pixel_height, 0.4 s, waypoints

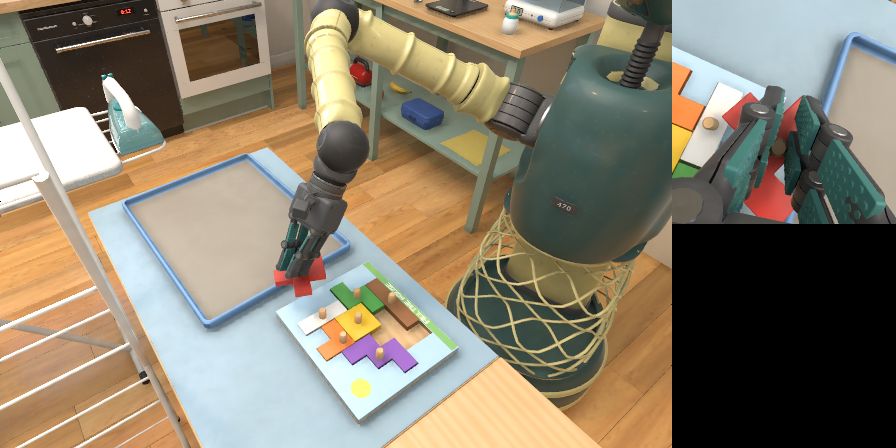R -73 615 568, -37 86 -35, -70 -1 72, 13. Base. Camera 732, 0 67 74, 100 0 0

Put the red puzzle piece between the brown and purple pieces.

R329273117500553500487 B500500500
